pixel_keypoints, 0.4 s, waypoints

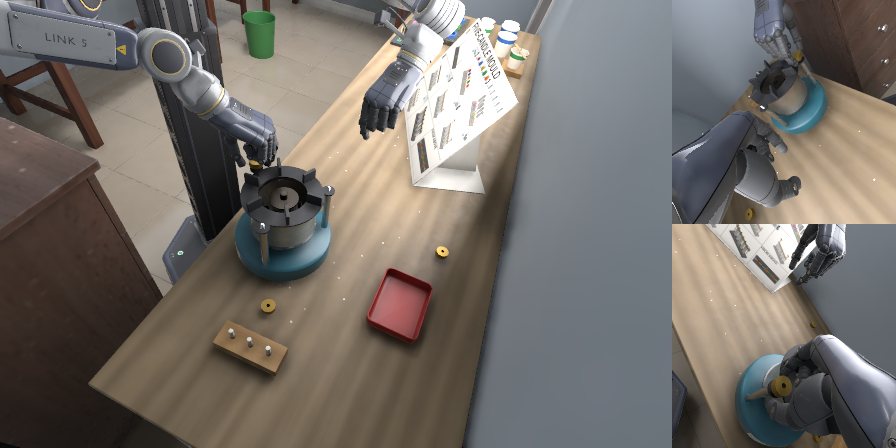R -156 -121 699, -11 63 77, 99 -3 17, 19, tips 15 23 125, 15 71 125, 6 43 74, -10 40 65, -21 39 59. L 80 -199 764, -10 63 77, 66 -54 52, 21, tips 15 -22 124, 15 -72 125, 6 -44 74, -10 -40 66, -21 -39 59. Base. Camera 649, 10 -63 -77

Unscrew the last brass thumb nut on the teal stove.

R414323498410398512429412487t500500500i500500500m500500500r500500500l501500500 L548277499542352497532362502t500500500i500500500m500500500r500500500l501500500 B500500500
